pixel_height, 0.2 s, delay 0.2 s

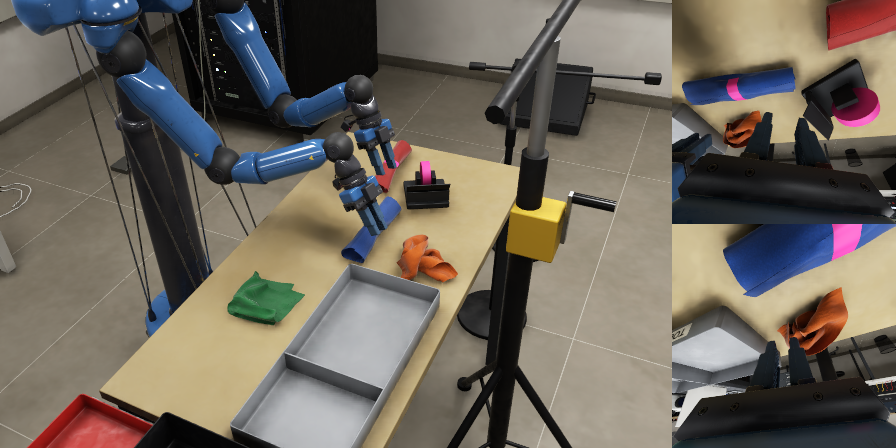R 42 1054 1367, 39 85 -36, 67 0 74, 18. L 75 1017 1586, 28 92 -27, 75 -4 66, 33. Base. Camera 1165, -4 60 80, 100 6 0

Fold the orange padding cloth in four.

R384238080497503498500 L385167147 B500500500
